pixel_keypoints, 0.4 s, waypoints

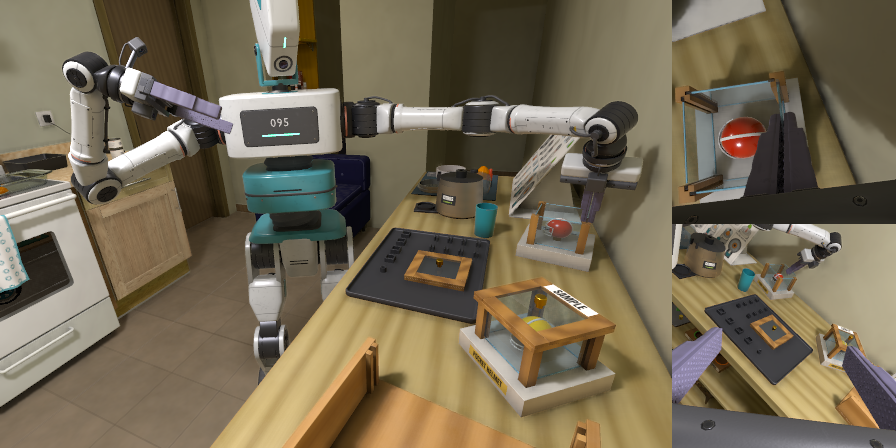R -234 -211 717, 94 31 15, 14 6 -99, 128. L 591 -19 828, 33 64 69, 80 19 -57, 2. Base. Camera 446, -6 -92 -39

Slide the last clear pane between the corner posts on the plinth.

R325312499 L757438506752494508745492503 B500500500
